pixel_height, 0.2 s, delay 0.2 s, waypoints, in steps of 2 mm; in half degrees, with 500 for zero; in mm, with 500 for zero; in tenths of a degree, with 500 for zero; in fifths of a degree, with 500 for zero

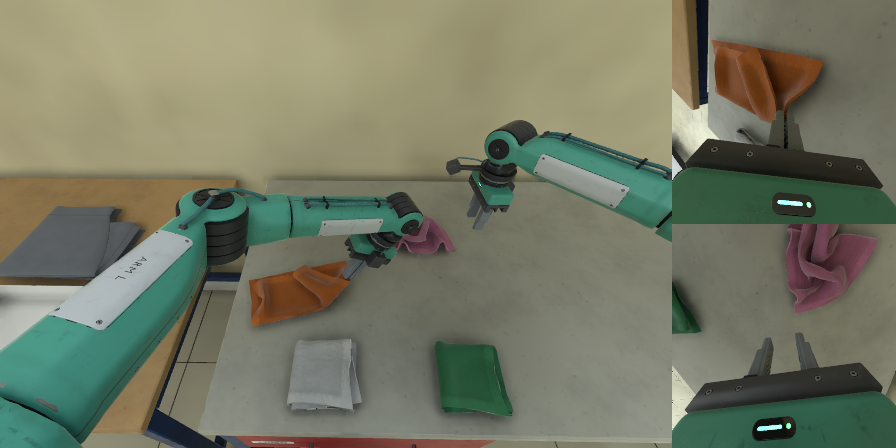R 339 516 516, 1 100 0, -2 0 100, 34. L 32 619 428, -51 85 -14, 83 53 20, 3. Base. Head 0 46. Camera 1483, 0 72 69, 100 0 0

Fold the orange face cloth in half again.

R474218483 L358276420497500513497 B499500500
